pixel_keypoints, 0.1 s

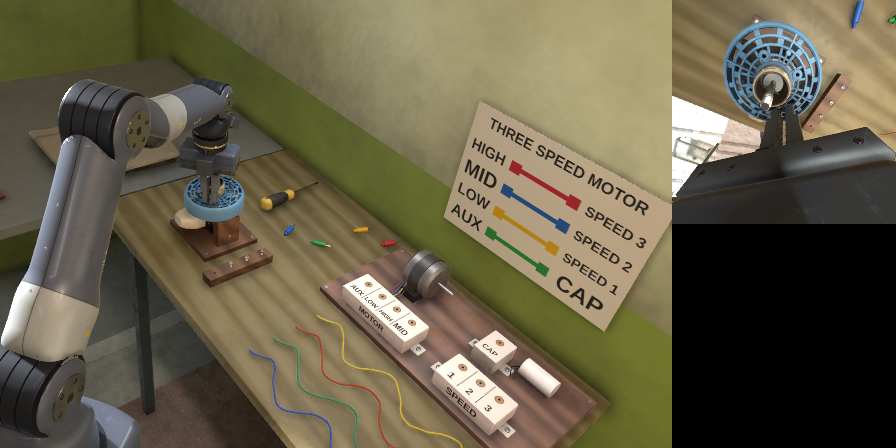R -263 -60 1249, -13 78 61, 99 16 0, 7. Base. Camera 869, 14 -79 -60

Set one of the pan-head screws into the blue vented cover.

R373386502369457501379460501
